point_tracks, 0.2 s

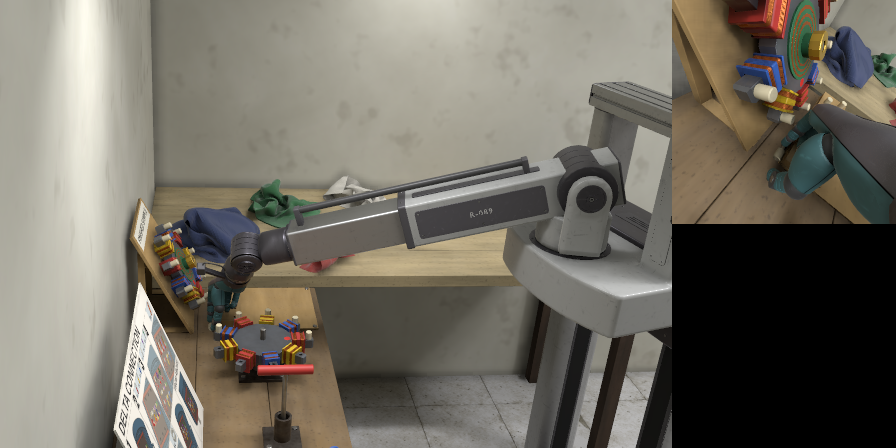R -281 221 1871, -23 95 19, -31 -26 92, 18, tips 15 22 122, 14 75 123, 6 36 87, -9 31 78, -18 33 70. Base. Camera 986, 7 -91 -40
0: (221.8, 270.3, 1.847)
1: (212.7, 323.3, 1.853)
2: (209.8, 317.1, 1.888)
3: (0.015, 0.022, 0.122)
4: (0.014, 0.075, 0.123)
5: (0.006, 0.036, 0.087)
6: (-0.009, 0.031, 0.078)
7: (-0.018, 0.033, 0.070)
base: (0.000, 0.000, 0.000)

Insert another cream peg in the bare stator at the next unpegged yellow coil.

0: (220.5, 272.1, 1.841)
1: (212.0, 325.5, 1.846)
2: (209.0, 319.2, 1.882)
4: (0.016, 0.077, 0.124)
7: (-0.018, 0.033, 0.071)
